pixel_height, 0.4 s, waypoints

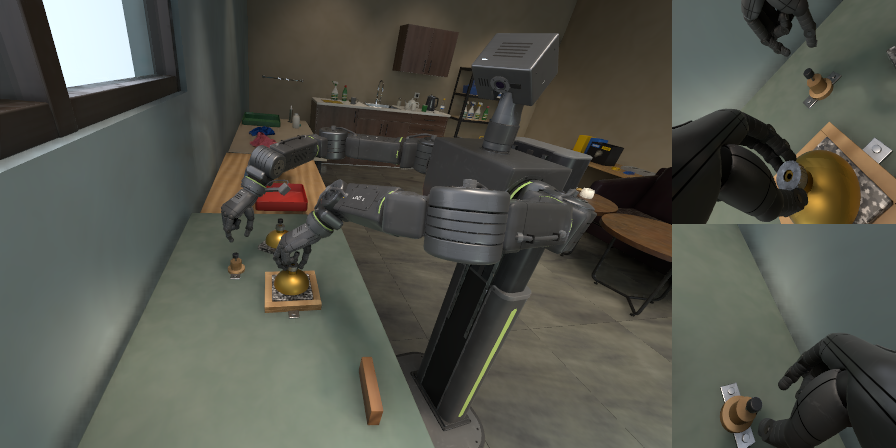R -202 410 666, 0 100 -1, -68 0 -74, 19, tips 12 18 104, 12 61 105, 5 36 63, -8 34 56, -18 33 50. L -53 426 585, 1 100 1, 100 -1 10, 23, tips 13 -23 105, 20 -58 105, 5 -58 105, -8 -33 55, -17 -33 50. Base. Camera 512, 5 46 88, 99 -11 0

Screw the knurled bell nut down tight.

R238234102t500500500i500500500m500500500r500500500l500500500 L292263088499476502495t501494498i500503500m500502500r500500500l500500500 B500500500
